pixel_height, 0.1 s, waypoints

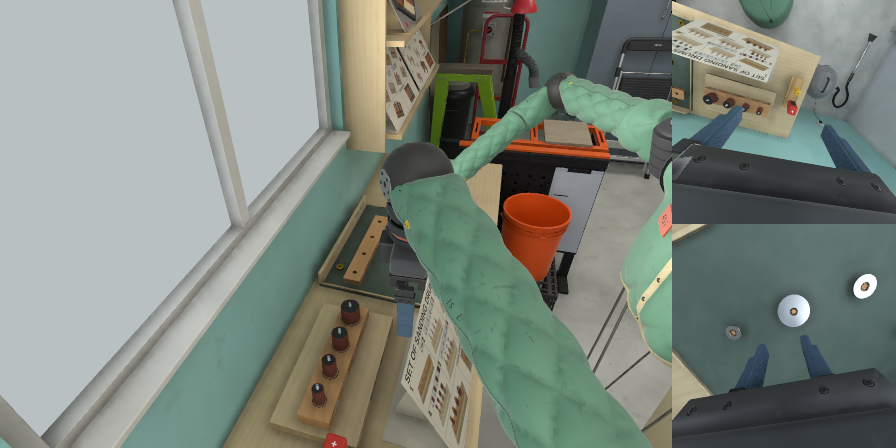R 308 984 1243, 0 100 0, -46 0 -89, 45. L 81 474 449, 0 100 0, -26 0 -97, 110. Base. Camera 1058, -4 59 81, 100 6 0

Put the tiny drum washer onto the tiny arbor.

R445227059500486500500 L409297585 B500500500
